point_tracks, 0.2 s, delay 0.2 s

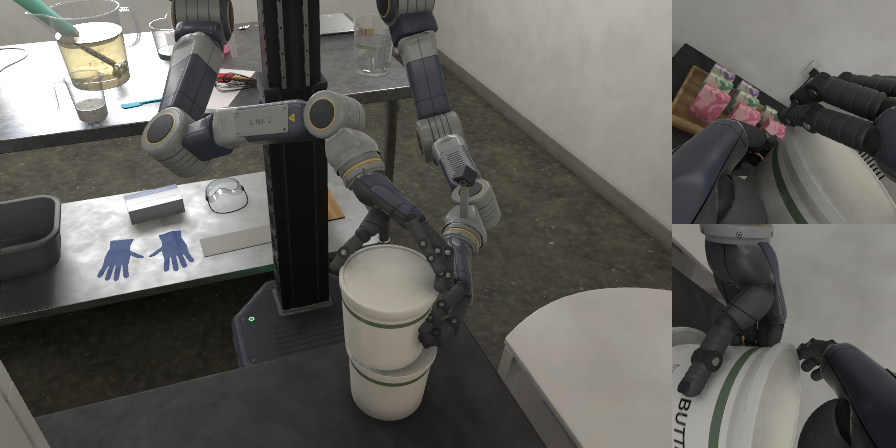R 70 73 739, -20 97 -12, 96 16 -24, 96, tips 15 -26 115, 21 121 115, 4 118 117, -13 115 117, -28 111 98. L 96 110 776, -88 43 -22, -44 -55 71, 96, tips 15 20 118, 21 -104 125, 4 -103 126, -12 -102 122, -28 -101 104. Camera 750, 0 -79 -61
0: (403.9, 190.7, 0.753)
1: (345.7, 269.9, 0.753)
2: (431.1, 286.1, 0.725)
3: (0.015, -0.026, 0.115)
4: (0.021, 0.121, 0.115)
5: (0.004, 0.118, 0.117)
6: (-0.013, 0.115, 0.117)
7: (-0.028, 0.111, 0.098)
10: (474.6, 263.5, 0.802)
11: (383.0, 276.2, 0.818)
12: (427.3, 330.1, 0.735)
13: (0.015, 0.020, 0.118)
14: (0.021, -0.104, 0.125)
15: (0.004, -0.103, 0.126)
16: (-0.012, -0.102, 0.122)
17: (-0.028, -0.101, 0.104)

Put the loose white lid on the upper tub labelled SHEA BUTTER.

0: (403.8, 193.0, 0.756)
1: (345.8, 271.9, 0.756)
2: (430.9, 288.2, 0.728)
3: (0.015, -0.025, 0.115)
4: (0.020, 0.112, 0.119)
10: (474.2, 263.5, 0.802)
11: (383.2, 276.8, 0.817)
12: (426.1, 329.3, 0.736)
13: (0.014, 0.011, 0.121)
14: (0.021, -0.095, 0.128)
15: (0.004, -0.101, 0.126)
